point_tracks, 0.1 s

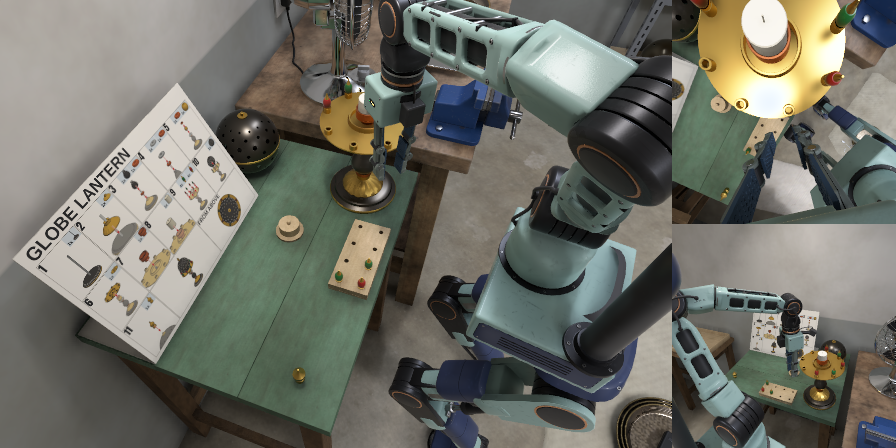R 99 -109 834, 0 61 79, 91 -33 25, 32. Camera 799, 0 -61 -79
0: (396.3, 110.2, 0.739)
1: (376.6, 167.5, 0.828)
2: (401.6, 159.0, 0.841)

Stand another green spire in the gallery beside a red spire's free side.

0: (385.0, 138.8, 0.751)
1: (366.5, 192.4, 0.839)
2: (391.3, 183.7, 0.852)
